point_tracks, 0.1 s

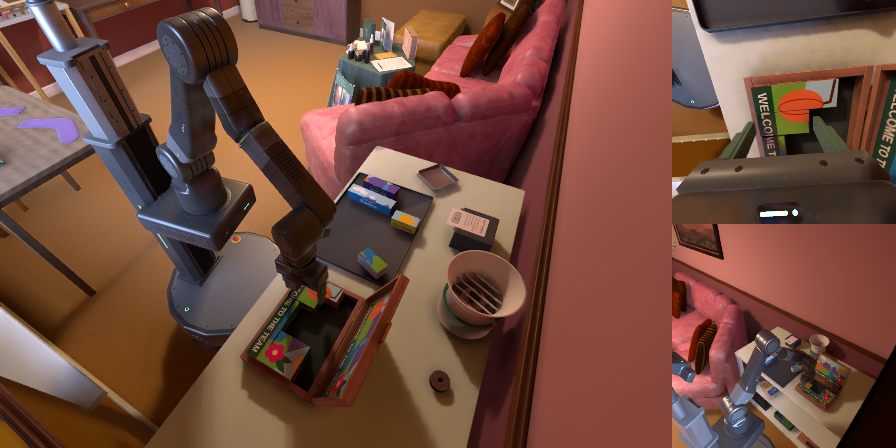R -76 163 785, 0 65 76, 87 36 -32, 82. Base. Camera 768, 0 -65 -76
0: (299.8, 262.1, 0.695)
1: (286.9, 280.8, 0.802)
2: (322.1, 298.7, 0.769)
base: (0.000, 0.000, 0.000)

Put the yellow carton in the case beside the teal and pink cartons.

0: (310.8, 248.9, 0.694)
1: (296.4, 269.3, 0.801)
2: (332.0, 286.8, 0.769)
